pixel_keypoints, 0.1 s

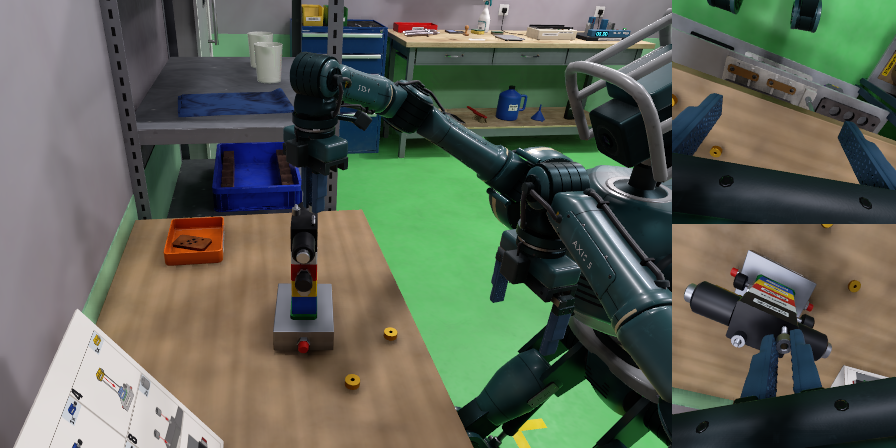R -37 -36 840, -4 88 48, 64 39 -66, 14. L 269 137 728, -3 88 48, 30 46 -83, 110. Base. Camera 646, 3 -88 -48

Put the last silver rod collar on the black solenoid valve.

R478374507473472501480479512 L702534500
